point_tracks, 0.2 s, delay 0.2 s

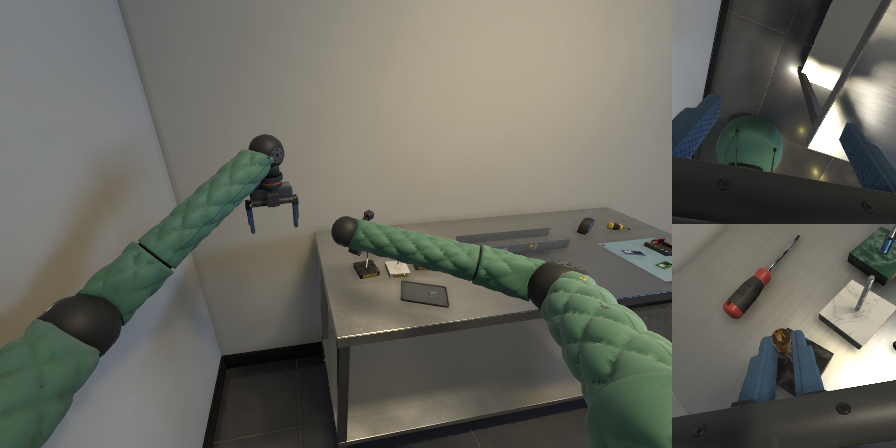R 107 80 989, 37 28 89, 87 24 -44, 15. L -175 4 810, 0 88 47, 95 -14 27, 110. Camera 654, 0 -88 -48
0: (355.2, 237.9, 0.883)
1: (361.2, 244.6, 0.997)
2: (370.3, 247.3, 0.982)
10: (269.3, 184.7, 0.753)
11: (296.3, 221.1, 0.828)
12: (250.3, 227.8, 0.792)

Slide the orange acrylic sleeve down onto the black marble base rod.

0: (355.1, 239.8, 0.887)
1: (363.0, 246.8, 0.997)
2: (368.2, 248.4, 0.989)
10: (269.2, 184.7, 0.752)
11: (296.3, 221.1, 0.827)
12: (250.2, 227.8, 0.791)
